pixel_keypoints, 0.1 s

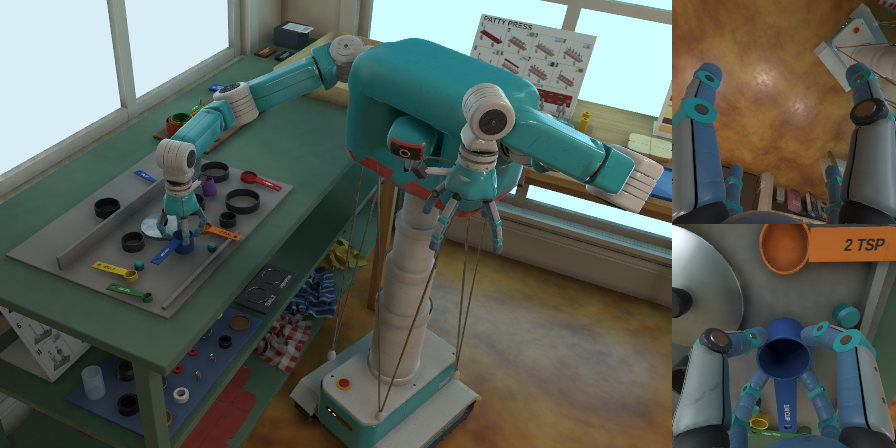R -364 25 1529, -7 81 58, 36 57 -74, 45, tips 0 -28 123, 29 0 123, 0 30 123, -29 0 123. L 211 6 1085, -8 81 58, -70 -45 55, 126, tips 0 73 123, 73 0 123, 0 -73 123, -73 0 123. Base. Camera 987, 7 -81 -58

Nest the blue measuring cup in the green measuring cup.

R344448498345502494349520502t500509497i487500496m500487496r513500496 L637412500 B500500500
